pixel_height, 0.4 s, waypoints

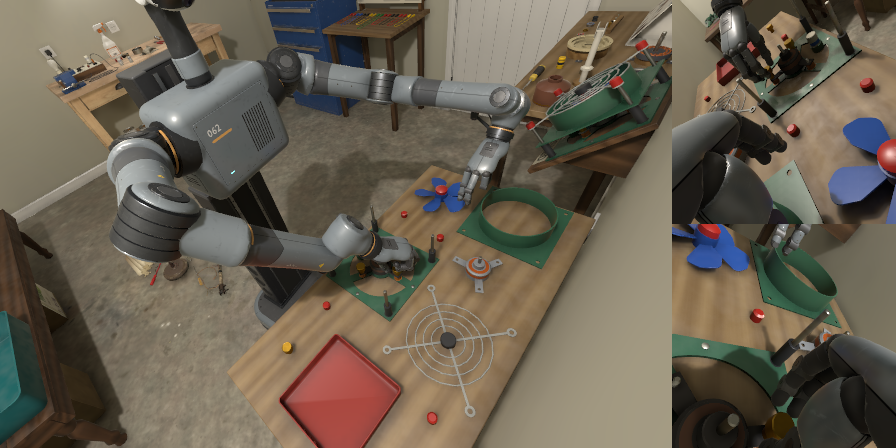R 21 678 462, 1 100 0, 98 -1 20, 30, tips 17 23 124, 26 69 125, 6 70 125, -13 41 65. L 273 637 672, 1 100 0, 68 0 73, 96, tips 17 13 122, 29 -106 123, 6 -107 125, -13 -40 67. Base. Camera 731, -15 72 68, 98 20 0

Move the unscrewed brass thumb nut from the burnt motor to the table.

R396265053500601500501t500500500i500499499m500500500r500500502 L474185094500499500500t500500500i500499500m500500500r500500501 B500500500
